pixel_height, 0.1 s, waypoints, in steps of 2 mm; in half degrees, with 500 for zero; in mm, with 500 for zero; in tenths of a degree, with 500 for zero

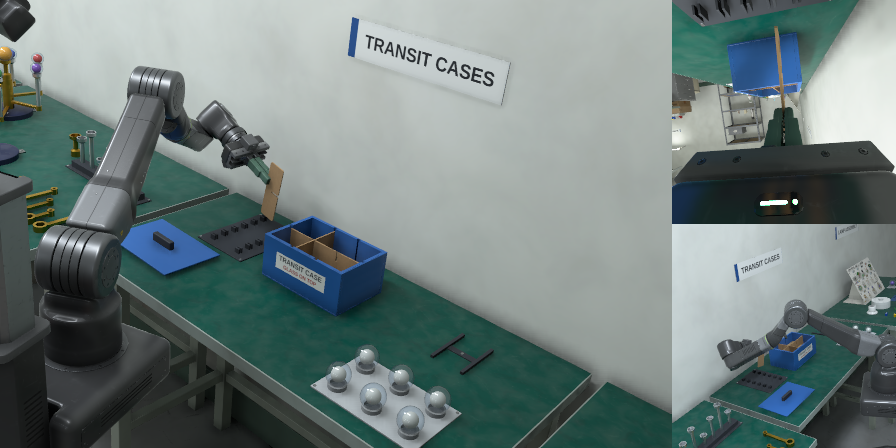R -86 758 1766, 66 40 -63, 70 -4 71, 2. Base. Camera 1729, 5 44 90, 99 -11 0

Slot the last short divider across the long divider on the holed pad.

R271167503521518503498 B500500500
